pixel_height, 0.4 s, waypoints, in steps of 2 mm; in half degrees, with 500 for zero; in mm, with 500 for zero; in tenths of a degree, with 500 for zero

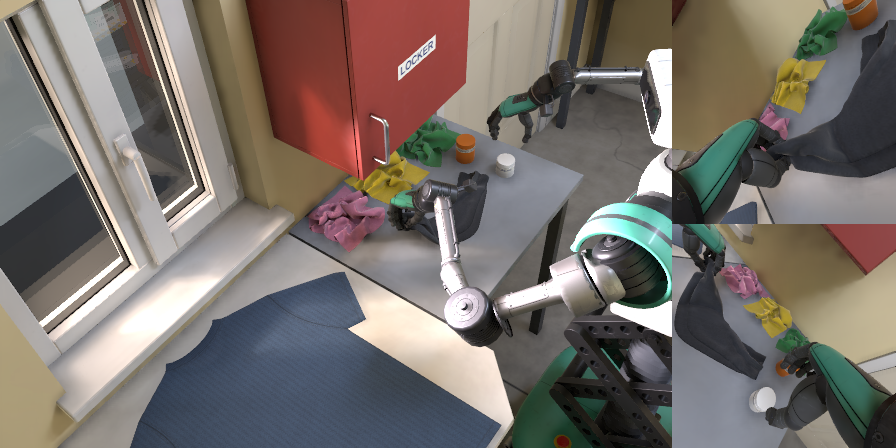R 340 1251 1427, 1 100 1, -94 0 33, 62, tips 15 8 124, 21 85 125, 4 85 126, -12 86 122, -28 88 109. L 59 1330 1209, -17 98 -8, 44 1 -90, 0, tips 15 -48 120, 22 -62 126, 3 -57 125, -12 -53 122, -28 -55 110. Base. Camera 2169, -7 73 68, 100 9 0

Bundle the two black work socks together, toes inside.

R509135459500500500501t500500501i500500500m500500500l500500500 L419213429491495515500t506470481i498527488m501512495r500501500l500501500 B500500500
